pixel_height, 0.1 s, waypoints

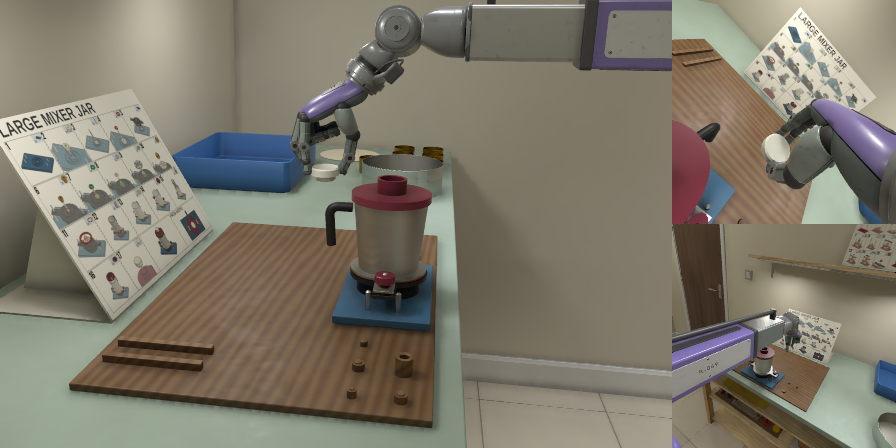R -16 225 1027, 0 100 0, -100 0 -2, 36, tips 15 18 122, 23 70 123, 6 68 123, -8 28 68, -16 31 58. Base. Camera 406, 1 30 95, 100 -2 0

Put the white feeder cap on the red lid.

R344150212499500501485t501516497i499492499m500492498r500500497l500500499 B500500500
